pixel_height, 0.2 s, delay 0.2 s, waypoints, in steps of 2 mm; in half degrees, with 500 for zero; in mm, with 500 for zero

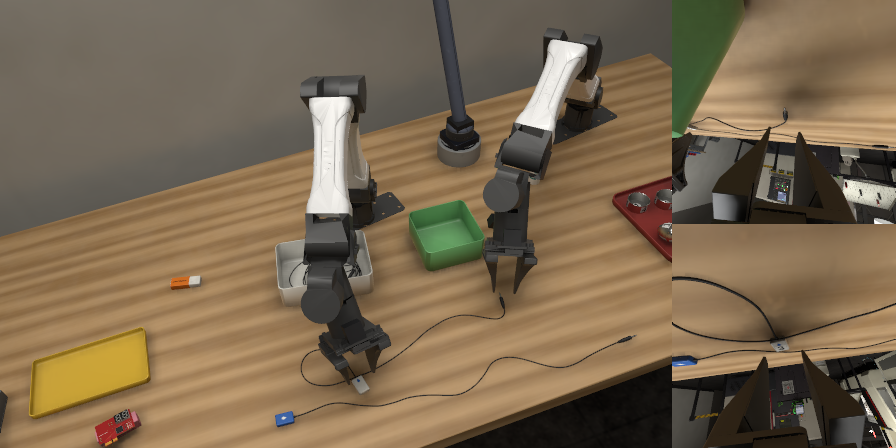R -56 885 521, 26 79 -55, 91 -1 42, 44. L 215 882 678, -12 75 -66, 99 1 -17, 34. Camera 1738, -8 71 70, 99 11 0

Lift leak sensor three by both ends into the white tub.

R359381417500500500500 L501293417500501500500
